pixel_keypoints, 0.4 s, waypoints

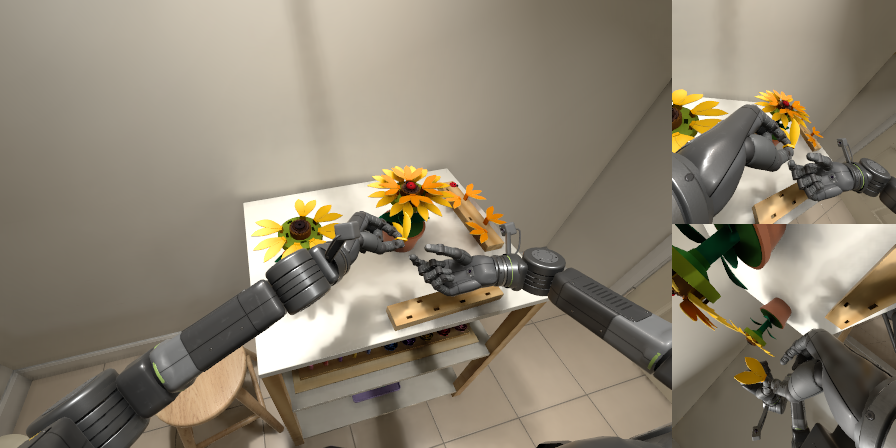R 167 58 604, -85 -37 -37, -52 50 70, 15, tips 15 26 125, 15 67 125, 6 43 74, -10 40 66, -21 39 60. L 111 29 577, 88 20 44, 14 77 -63, 0, tips 15 -39 124, 17 -55 125, 6 -45 64, -10 -42 57, -22 -41 52. Base. Head -14 46. Camera 1456, 0 -69 -72

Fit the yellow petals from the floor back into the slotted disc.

R628573500591539504580549497t500500500i500500500m500501500r500500500l500500499 L509508515564537512562524512t500495498i501506498r500500500l500500500 B500500500
